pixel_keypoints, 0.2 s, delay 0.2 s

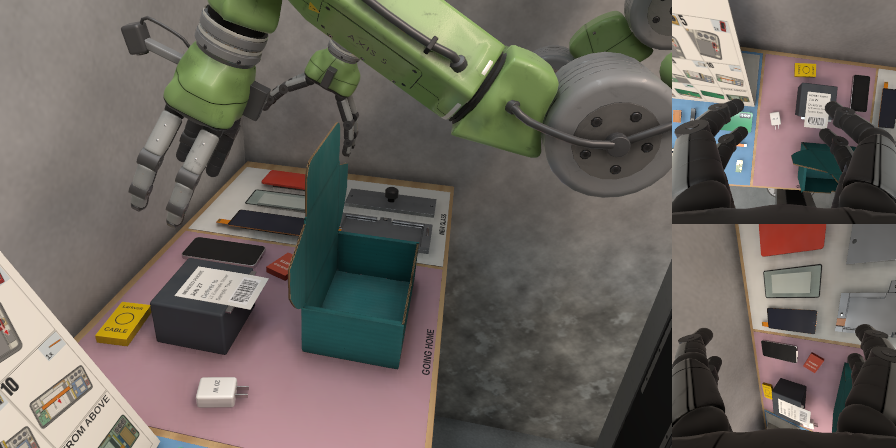R -51 -181 976, -42 71 57, 87 48 4, 126, tips 18 -85 140, 18 85 140, -18 85 140, -18 -85 140. L -162 -46 551, -43 73 53, 15 -52 84, 91, tips 18 53 146, 18 -53 147, -18 -53 147, -18 53 147. Base. Camera 1342, 3 -87 -50

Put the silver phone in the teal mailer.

R500268499438323499507382499t500500500i500500500m500499500r500500500 L381283497364401495324470501t500500500i500499500m500499500r500501500 B570482512
